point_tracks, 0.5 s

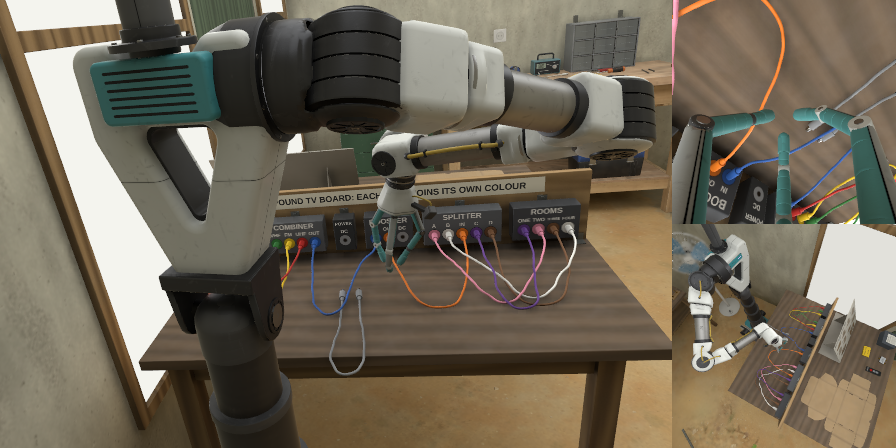R 125 85 1106, -2 83 56, -97 12 -21, 27, tips 0 -20 199, 18 10 200, -17 10 199. Base. Camera 616, -11 -91 -40
0: (395.3, 216.2, 1.039)
1: (400.4, 259.4, 1.111)
2: (380.7, 262.2, 1.101)
3: (0.000, -0.020, 0.199)
4: (0.018, 0.010, 0.200)
5: (-0.017, 0.010, 0.199)
base: (0.000, 0.000, 0.000)

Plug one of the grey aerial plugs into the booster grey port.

0: (363.1, 224.3, 1.026)
1: (368.5, 267.4, 1.099)
2: (347.9, 269.4, 1.090)
5: (-0.018, 0.010, 0.199)
